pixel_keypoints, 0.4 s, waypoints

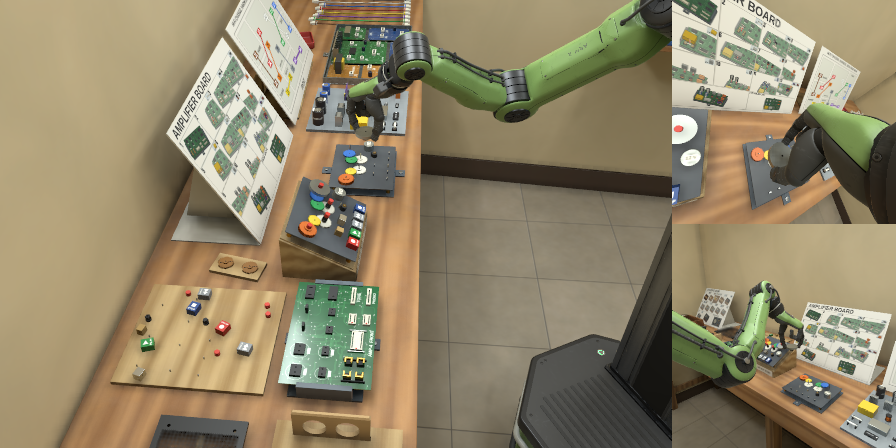R 62 -196 1355, 3 77 64, -68 -45 57, 23, tips 15 21 124, 16 72 125, 6 44 63, -10 42 56. Base. Camera 894, -2 -77 -64

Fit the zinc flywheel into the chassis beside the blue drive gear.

R527282499533364503523356496t501521495i502480495m500500500r500500500 B447501470
